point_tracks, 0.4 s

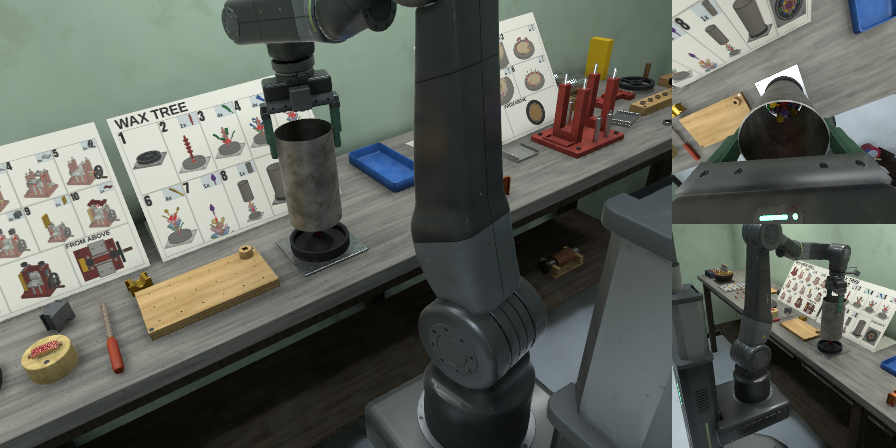R -54 -139 887, 11 84 54, 97 -20 12, 102. Base. Camera 584, -10 -83 -54
0: (294.4, 76.3, 0.822)
1: (270.3, 150.2, 0.880)
2: (338.1, 137.9, 0.894)
base: (0.000, 0.000, 0.000)

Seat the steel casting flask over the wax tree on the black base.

0: (297.4, 96.3, 0.840)
1: (276.5, 167.0, 0.898)
2: (337.4, 155.6, 0.911)
